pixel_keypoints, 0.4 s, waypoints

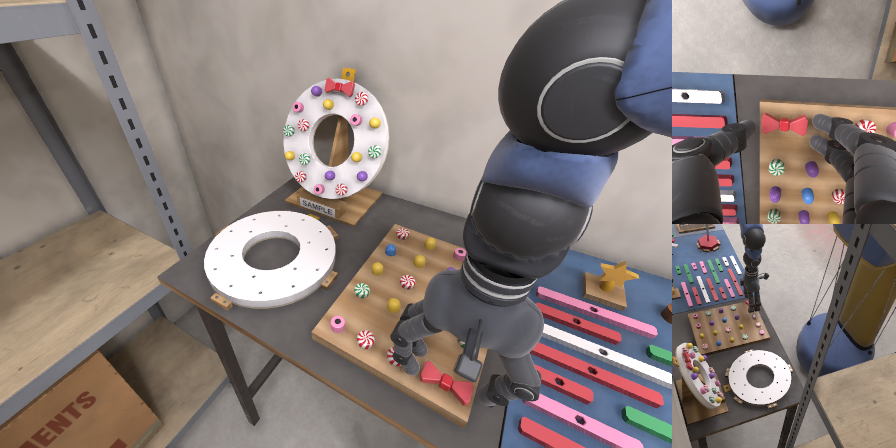R 149 192 412, 1 78 63, -85 -33 42, 71, tips 0 -48 176, 15 46 178, -15 46 178. Base. Camera 1263, -1 -78 -62

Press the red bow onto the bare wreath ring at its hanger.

R634653532648760525577702527t500500500i500500500m500500500 B500500500
